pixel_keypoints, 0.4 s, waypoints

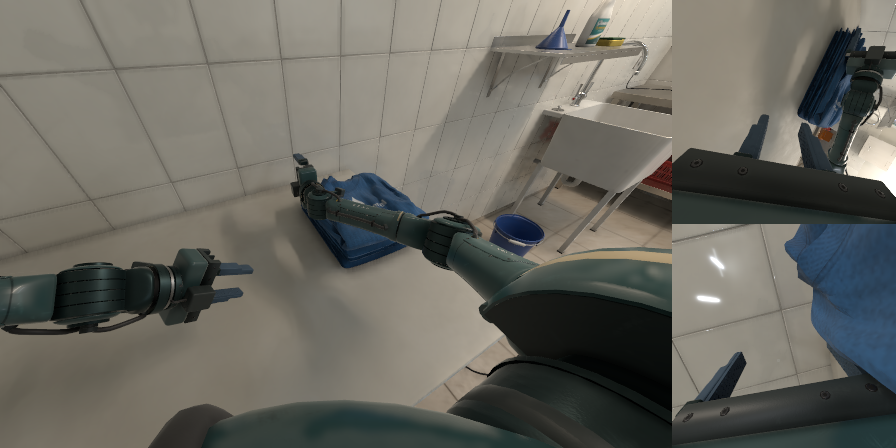R -113 -152 751, -36 -50 79, 5 83 55, 110. L -185 110 463, 52 13 85, 43 -89 -13, 41. Base. Head -28 40. Camera 1296, 0 -77 -64

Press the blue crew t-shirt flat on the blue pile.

R476448507463393503469455509 L336592501410563500398604500 B500500500
